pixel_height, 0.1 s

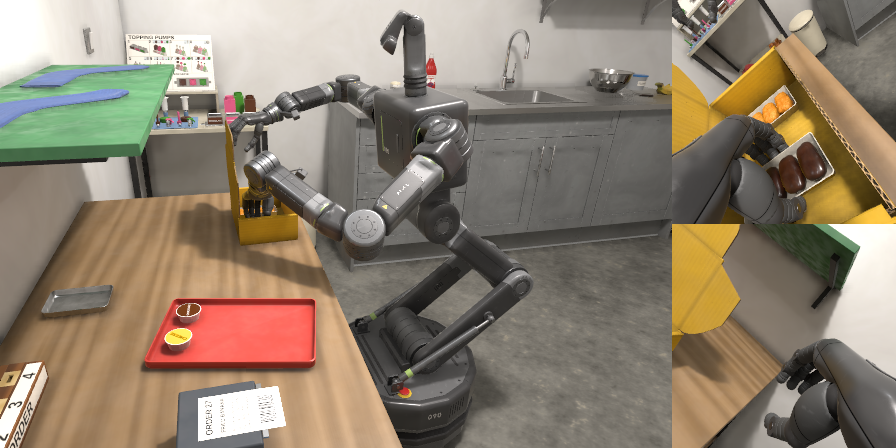R -305 443 1576, -43 85 -32, -68 -53 -51, 36, tips 15 21 124, 21 72 125, 4 73 125, -13 73 121, -28 75 109. L -186 572 1237, 0 100 -1, 29 0 -96, 51, tips 15 -14 124, 21 -80 126, 4 -80 125, -12 -80 122, -28 -76 109. Base. Camera 595, 1 42 91, 100 -2 0

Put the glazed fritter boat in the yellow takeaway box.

R240144152500500500501t500499500i500501500m500500500r500500500l501500500 L264223023500500500502t500501500i500499500m500498500r500499500l500499500 B500500500
